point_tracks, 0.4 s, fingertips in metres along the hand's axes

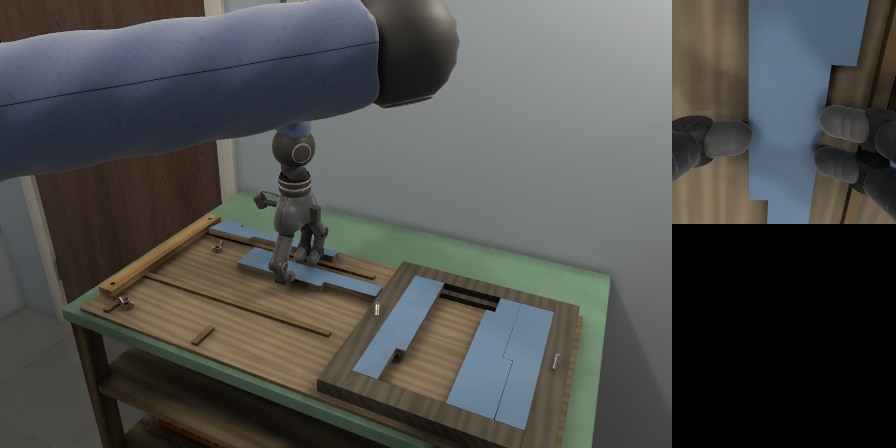R -76 93 1135, -1 87 49, 43 -44 79, 43, tips 0 -33 160, 15 33 161, -15 33 161. Base. Camera 648, 1 -88 -47
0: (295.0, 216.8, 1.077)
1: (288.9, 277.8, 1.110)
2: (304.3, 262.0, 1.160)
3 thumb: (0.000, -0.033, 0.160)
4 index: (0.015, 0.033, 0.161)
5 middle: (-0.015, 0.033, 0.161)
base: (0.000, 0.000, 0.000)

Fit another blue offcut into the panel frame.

0: (304.0, 188.8, 1.031)
1: (300.3, 251.7, 1.070)
2: (309.7, 239.2, 1.110)
3 thumb: (0.000, -0.024, 0.156)
4 index: (0.015, 0.026, 0.159)
5 middle: (-0.015, 0.025, 0.159)
